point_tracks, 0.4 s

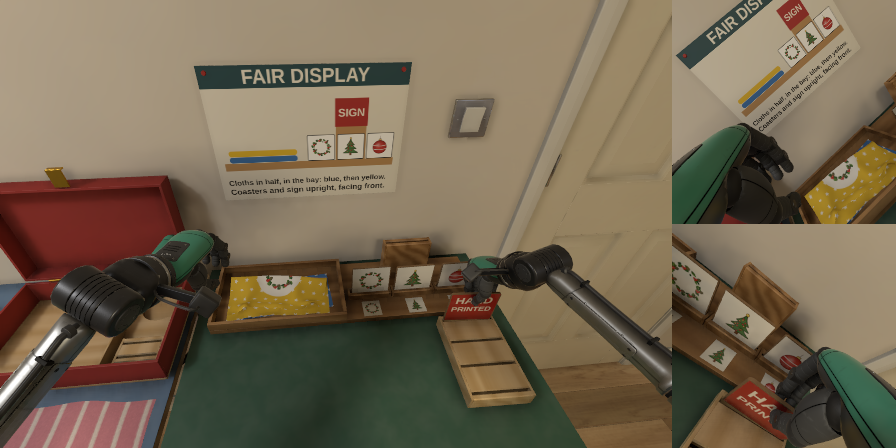R 302 159 708, 0 80 60, -8 -60 80, 1, tips 15 36 124, 21 52 124, 4 52 125, -13 51 122, -28 51 109. L -204 82 556, 6 47 88, -15 88 -46, 22, tips 15 -29 124, 21 -66 126, 4 -65 126, -13 -66 122, -27 -68 109. Base. Head -6 35. Camera 658, 0 -80 -60
0: (488.0, 255.1, 0.636)
1: (474.7, 299.3, 0.700)
2: (470.7, 291.9, 0.717)
3: (0.015, 0.036, 0.124)
4: (0.021, 0.052, 0.124)
5: (0.004, 0.052, 0.125)
6: (-0.013, 0.051, 0.122)
7: (-0.028, 0.051, 0.109)
10: (182.8, 241.4, 0.450)
11: (212.3, 282.5, 0.546)
12: (220.0, 259.5, 0.565)
13: (0.015, -0.029, 0.124)
14: (0.021, -0.066, 0.126)
15: (0.004, -0.065, 0.126)
16: (-0.013, -0.066, 0.122)
17: (-0.027, -0.068, 0.109)
base: (0.000, 0.000, 0.000)
head: (-0.100, 0.619)

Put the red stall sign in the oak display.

0: (489.9, 212.8, 0.599)
1: (475.3, 263.4, 0.663)
2: (471.2, 256.7, 0.679)
3: (0.016, 0.044, 0.122)
4: (0.021, 0.051, 0.124)
5: (0.004, 0.049, 0.124)
6: (-0.012, 0.049, 0.121)
7: (-0.027, 0.050, 0.109)
10: (182.6, 241.5, 0.450)
11: (212.1, 282.6, 0.546)
12: (219.9, 259.5, 0.565)
13: (0.015, -0.028, 0.124)
14: (0.021, -0.066, 0.125)
15: (0.004, -0.066, 0.126)
16: (-0.012, -0.065, 0.122)
